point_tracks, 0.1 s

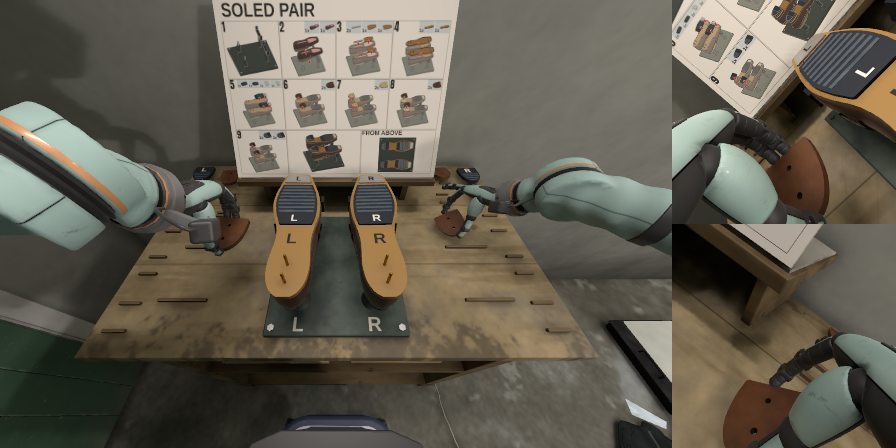R 265 -15 510, -28 63 73, -9 -77 63, 81, tips 14 -7 104, 20 62 107, 4 129 86. L -169 10 341, 0 64 77, -1 77 -64, 55, tips 13 -6 104, 18 -73 105, 3 -75 105. Base. Head 0 33. Camera 419, 0 -64 -77
0: (493.4, 175.3, 0.422)
1: (461.3, 234.3, 0.478)
2: (442.7, 200.8, 0.541)
3: (0.014, -0.007, 0.104)
4: (0.020, 0.062, 0.107)
5: (0.004, 0.129, 0.086)
10: (182.7, 163.2, 0.249)
11: (215.6, 250.6, 0.317)
12: (231.6, 211.4, 0.365)
13: (0.013, -0.006, 0.104)
14: (0.018, -0.073, 0.105)
15: (0.003, -0.075, 0.105)
base: (0.000, 0.000, 0.000)
head: (0.002, 0.569)

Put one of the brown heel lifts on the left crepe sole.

0: (491.3, 172.3, 0.418)
1: (466.3, 231.6, 0.479)
2: (446.1, 200.1, 0.538)
3: (0.015, -0.004, 0.105)
4: (0.019, 0.058, 0.107)
5: (0.003, 0.129, 0.086)
10: (183.7, 140.3, 0.209)
11: (223.3, 241.7, 0.281)
12: (236.1, 207.1, 0.320)
13: (0.013, -0.021, 0.103)
14: (0.018, -0.064, 0.105)
15: (0.003, -0.069, 0.105)
head: (-0.001, 0.566)
